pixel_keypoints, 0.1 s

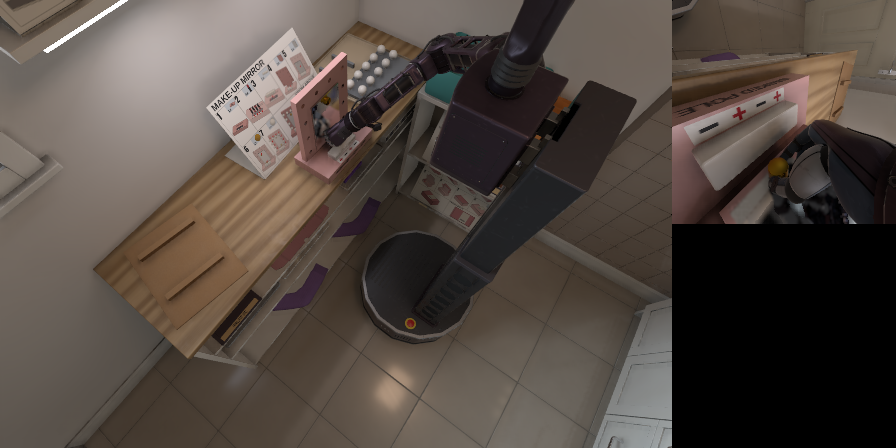R -18 -306 1191, -44 -29 85, -55 83 0, 9, tips 12 24 104, 13 54 104, 6 36 58, -8 35 52, -18 33 47. Base. Camera 1817, -4 -43 -90

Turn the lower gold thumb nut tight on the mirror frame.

R516360505496364503493369497t505531486i505472486m500500497r500500498l501500498 B500500500
